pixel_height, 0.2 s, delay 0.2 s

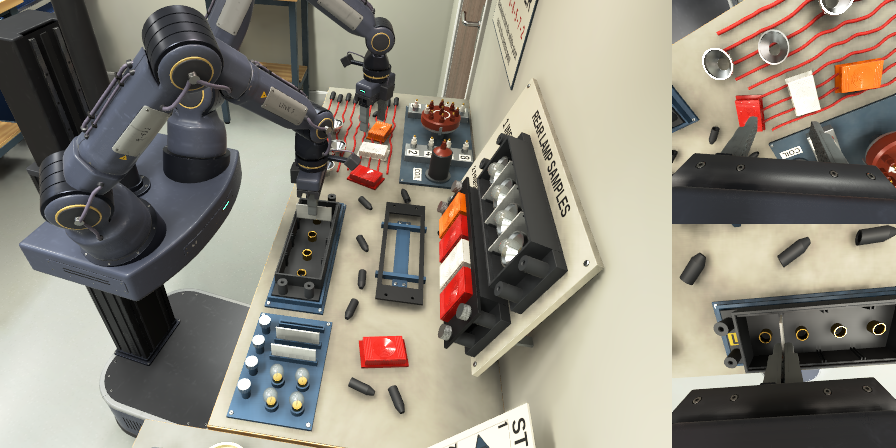R -37 696 820, 0 100 1, -15 1 -99, 1. L 111 640 1115, 0 100 0, 62 0 78, 68. Base. Camera 773, 1 67 74, 100 -2 0

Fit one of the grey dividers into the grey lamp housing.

R312211066500500500499 L372120133 B500500500
